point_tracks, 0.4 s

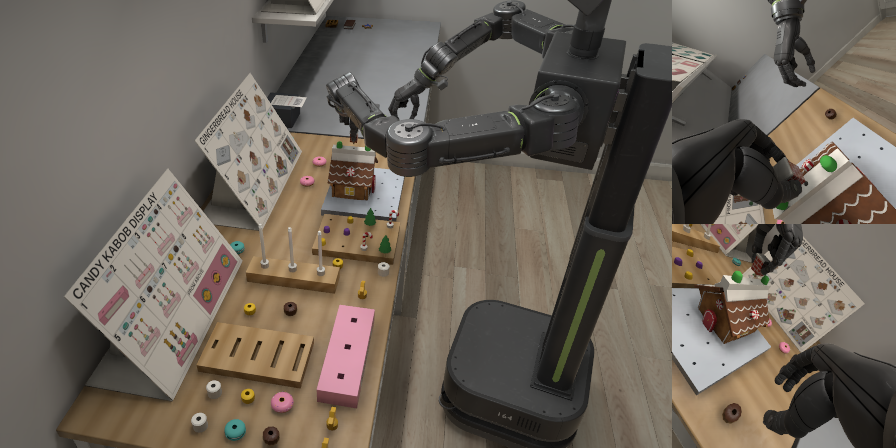R 206 -319 1715, 1 79 61, -100 5 -4, 30, tips 13 18 104, 20 60 105, 6 61 105, -8 34 55, -18 33 50. L 51 -244 1565, 1 79 62, -18 61 -77, 7, tips 13 -25 104, 13 -52 105, 5 -38 53, -8 -35 47, -19 -35 43. Base. Camera 969, -1 -79 -62
0: (406.1, 78.9, 1.642)
1: (411.8, 116.4, 1.716)
2: (395.3, 117.0, 1.714)
3: (0.013, 0.018, 0.104)
4: (0.020, 0.060, 0.105)
5: (0.006, 0.061, 0.105)
6: (-0.008, 0.034, 0.055)
7: (-0.018, 0.033, 0.050)
10: (354.1, 93.5, 1.491)
11: (352.8, 136.5, 1.555)
12: (354.4, 131.5, 1.576)
13: (0.013, -0.025, 0.104)
14: (0.013, -0.052, 0.105)
15: (0.005, -0.038, 0.053)
16: (-0.008, -0.035, 0.047)
17: (-0.019, -0.035, 0.043)
base: (0.000, 0.000, 0.000)

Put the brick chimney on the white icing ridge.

10: (352.6, 96.4, 1.496)
11: (352.7, 138.4, 1.562)
12: (354.0, 134.8, 1.578)
13: (0.014, -0.040, 0.100)
14: (0.015, -0.039, 0.100)
15: (0.005, -0.037, 0.054)
17: (-0.018, -0.035, 0.043)
